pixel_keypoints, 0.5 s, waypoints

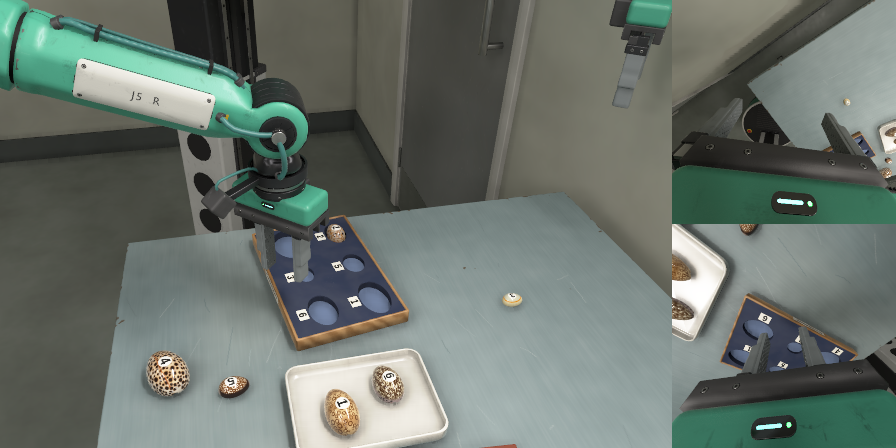R -67 53 750, 0 81 58, -86 -30 41, 40. L 414 -199 809, 0 82 58, -50 50 -71, 110. Camera 1412, 0 -82 -58

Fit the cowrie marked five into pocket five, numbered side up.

R388550358407698355391645389 L817157500783313500796268500
